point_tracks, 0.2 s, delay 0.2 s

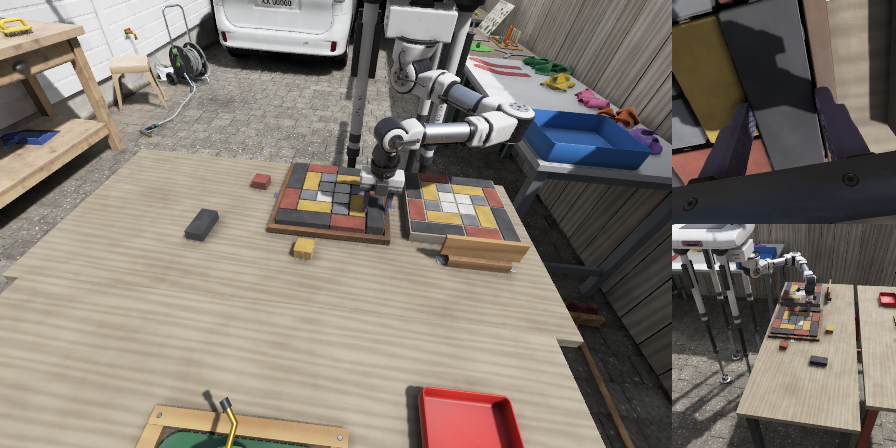R 113 -45 881, -7 73 68, 99 11 -2, 49. Base. Camera 1405, 6 -73 -68
0: (382.0, 171.3, 0.800)
1: (362.8, 205.9, 0.882)
2: (387.0, 208.5, 0.880)
base: (0.000, 0.000, 0.000)

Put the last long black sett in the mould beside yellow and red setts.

0: (382.1, 172.0, 0.800)
1: (359.9, 205.9, 0.883)
2: (389.4, 209.3, 0.881)
